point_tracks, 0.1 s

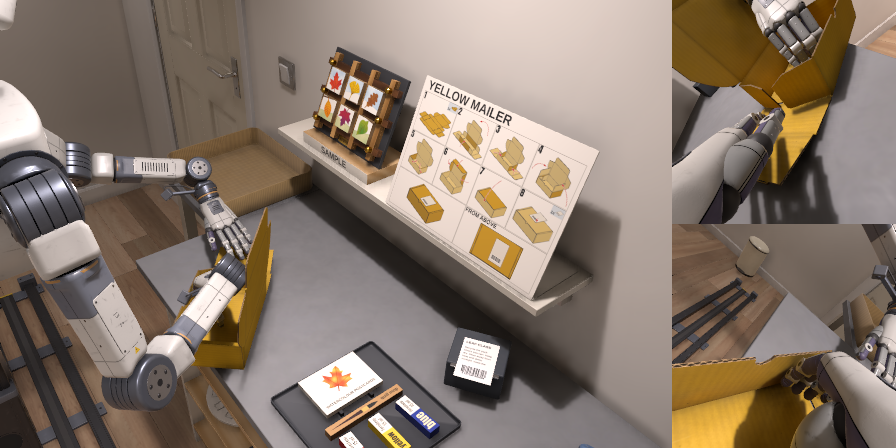R -303 206 1520, -3 76 64, -59 -53 61, 81, tips 15 -1 124, 21 95 126, 4 95 125, -13 95 121, -28 95 107. L -315 70 1733, 9 87 48, -58 -34 74, 29, tips 55 -104 74, 26 -143 97, 4 -154 102, -18 -145 97, -40 -123 85. Base. Camera 1899, -1 -81 -58
0: (204.0, 273.1, 1.443)
1: (219.4, 321.7, 1.489)
2: (199.7, 296.0, 1.551)
3: (0.015, -0.001, 0.124)
4: (0.021, 0.095, 0.126)
5: (0.004, 0.095, 0.125)
6: (-0.013, 0.095, 0.121)
7: (-0.028, 0.095, 0.107)
10: (212.5, 209.8, 1.675)
11: (216.4, 245.1, 1.751)
12: (224.4, 251.9, 1.714)
13: (0.055, -0.104, 0.074)
14: (0.026, -0.143, 0.097)
15: (0.004, -0.154, 0.102)
16: (-0.018, -0.145, 0.097)
17: (-0.040, -0.123, 0.085)
base: (0.000, 0.000, 0.000)

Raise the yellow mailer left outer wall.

0: (204.1, 273.0, 1.443)
1: (219.3, 321.6, 1.490)
2: (199.8, 296.0, 1.550)
7: (-0.028, 0.096, 0.107)
10: (220.2, 219.9, 1.685)
11: (223.7, 254.4, 1.762)
12: (232.6, 261.1, 1.726)
13: (0.056, -0.104, 0.074)
15: (0.005, -0.153, 0.102)
16: (-0.018, -0.145, 0.098)
17: (-0.040, -0.124, 0.084)
